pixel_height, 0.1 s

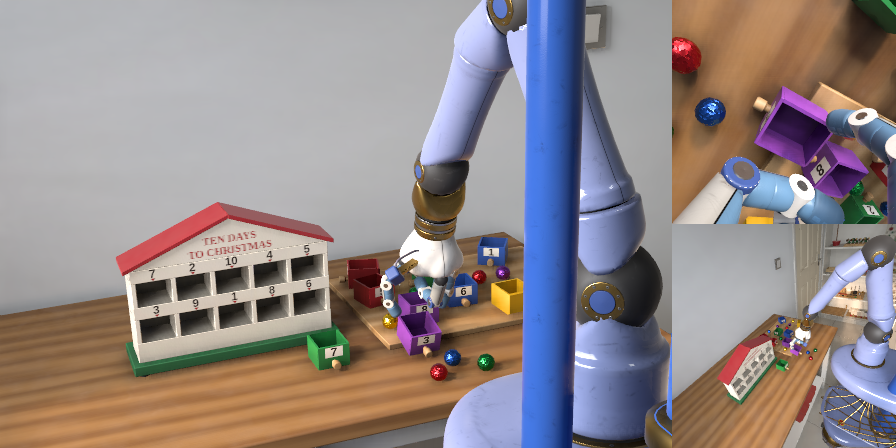R 106 615 1389, -9 97 25, -32 -26 91, 60, tips 0 28 102, 37 22 147, -37 22 147. Base. Camera 683, -2 32 95, 100 5 0

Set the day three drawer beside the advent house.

R424319056501500500501t500500500i500500500m500500500 B500500500
